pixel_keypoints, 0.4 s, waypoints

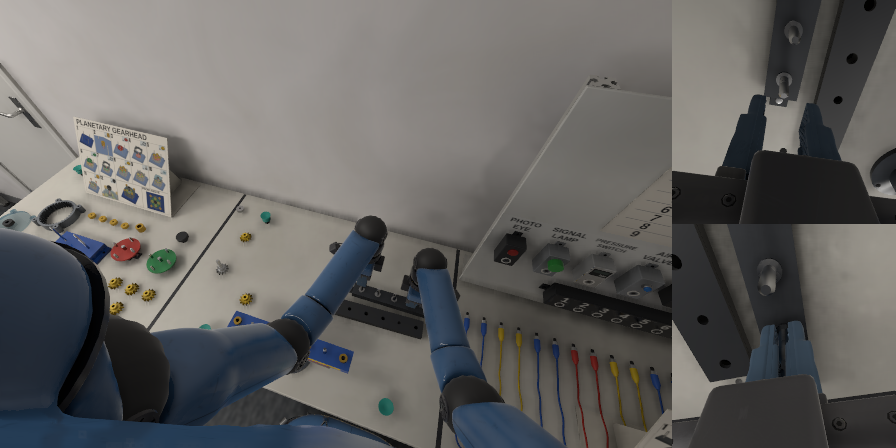R 229 233 917, 0 62 79, 32 -74 59, 9. L 82 156 899, -1 62 78, -33 74 -59, 30. Base. Camera 908, 0 -62 -78

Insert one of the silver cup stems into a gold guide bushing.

R586581468575614474577605469 L529552526523594524528574523 B500500500
